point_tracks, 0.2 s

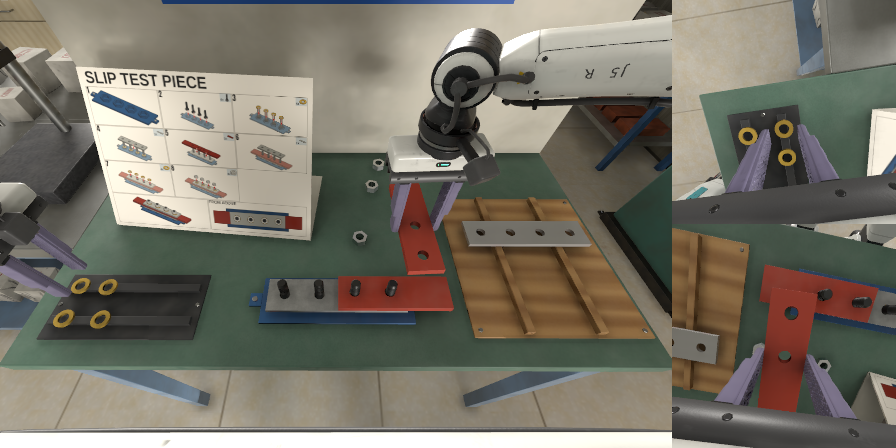R 137 -3 509, 0 61 79, -100 4 -2, 58. L -463 91 503, 0 61 80, 1 -80 61, 40. Base. Head 0 53. Camera 1304, 0 -61 -80
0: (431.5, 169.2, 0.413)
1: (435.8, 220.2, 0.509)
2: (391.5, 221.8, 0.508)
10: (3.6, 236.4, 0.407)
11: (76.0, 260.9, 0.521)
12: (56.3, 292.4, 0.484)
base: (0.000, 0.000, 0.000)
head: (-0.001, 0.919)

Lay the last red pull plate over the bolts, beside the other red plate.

0: (395.2, 179.3, 0.396)
1: (401.3, 224.6, 0.499)
2: (365.8, 237.3, 0.484)
10: (3.1, 236.6, 0.407)
11: (75.7, 261.0, 0.521)
12: (56.1, 292.5, 0.484)
